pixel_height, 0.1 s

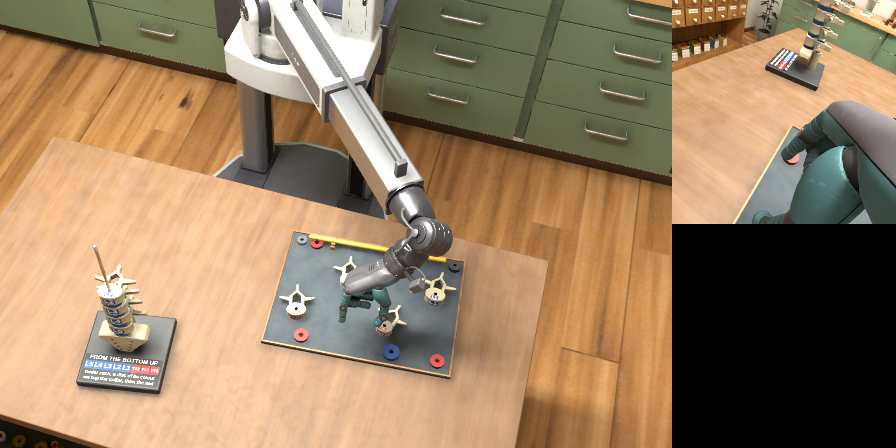R 86 1486 873, -5 94 -35, -99 -2 11, 32, tips 15 13 122, 15 82 123, 6 36 87, -9 31 78, -18 32 70. Base. Camera 1615, 2 80 60, 100 -3 0

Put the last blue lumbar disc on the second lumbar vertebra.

R380328096500499499500t500499500i500500500m500500500r500500499l500500501 B500500500
